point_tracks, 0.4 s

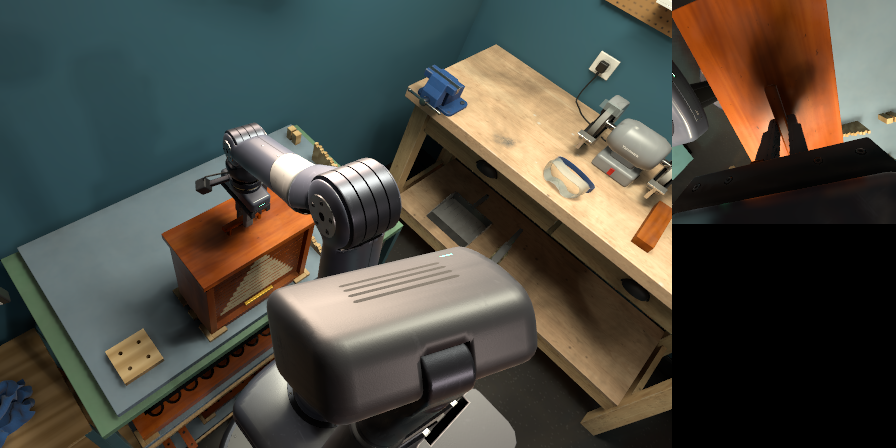R -202 -13 1004, -17 59 79, -65 -67 35, 14. Base. Camera 1146, 17 -58 -79
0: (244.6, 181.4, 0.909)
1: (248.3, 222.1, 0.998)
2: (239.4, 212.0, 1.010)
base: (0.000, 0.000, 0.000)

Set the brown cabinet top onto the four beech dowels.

0: (244.7, 182.5, 0.911)
1: (246.5, 220.9, 1.003)
2: (241.3, 214.9, 1.010)
